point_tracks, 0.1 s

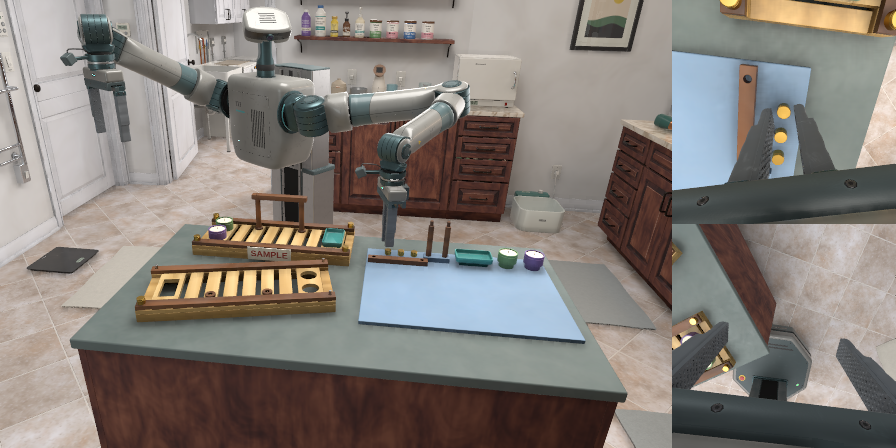R -602 -247 1312, -2 91 41, -75 -28 59, 128. L 143 43 1347, -2 91 40, -15 -40 90, 25. Base. Camera 636, 2 -91 -40
0: (104.1, 85.8, 1.263)
1: (125.4, 136.3, 1.268)
2: (99.0, 127.0, 1.356)
10: (389.8, 198.1, 1.299)
11: (384.9, 235.2, 1.368)
12: (388.8, 242.2, 1.327)
base: (0.000, 0.000, 0.000)

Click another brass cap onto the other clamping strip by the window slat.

0: (104.1, 85.9, 1.263)
1: (125.3, 136.5, 1.268)
2: (98.9, 127.1, 1.356)
10: (390.4, 199.1, 1.302)
11: (385.6, 236.1, 1.370)
12: (389.5, 243.0, 1.330)
